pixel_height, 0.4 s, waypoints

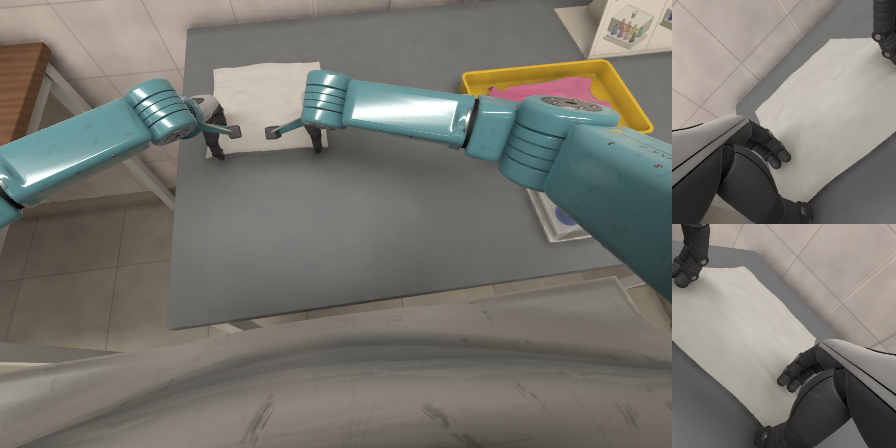R -42 531 442, -1 100 2, -14 -2 99, 54, tips 15 12 124, 21 79 125, 4 83 126. L -236 531 425, 0 100 2, 13 2 -99, 53, tips 15 -13 124, 21 -79 125, 4 -82 126. Base. Head -9 66. Camera 546, 0 91 41, 100 0 0

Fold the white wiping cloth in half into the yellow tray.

R315135012500500500478t500505500i500493500m500494500 L220142011499500500480t500495500i500506500m500501500 B500500500 E500500
